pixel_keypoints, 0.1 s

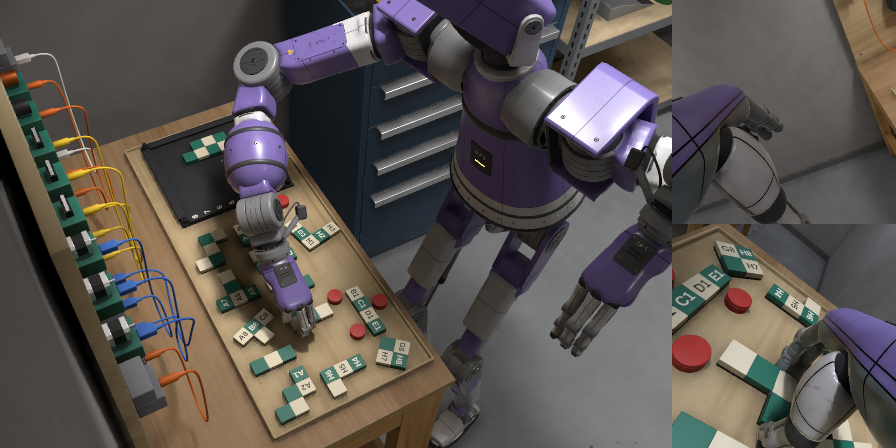R -75 172 1455, -2 64 77, 48 68 -55, 51, tips 15 14 124, 24 80 126, 7 80 125, -10 41 58. L 328 110 986, -2 63 78, 76 -49 42, 96, tips 15 12 123, 21 -106 124, 4 -106 125, -13 -107 122. Base. Camera 1260, 2 -63 -77

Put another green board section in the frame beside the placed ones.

R459574495454613493466646498t501515498i499492499m500492498r500501498 L780542500
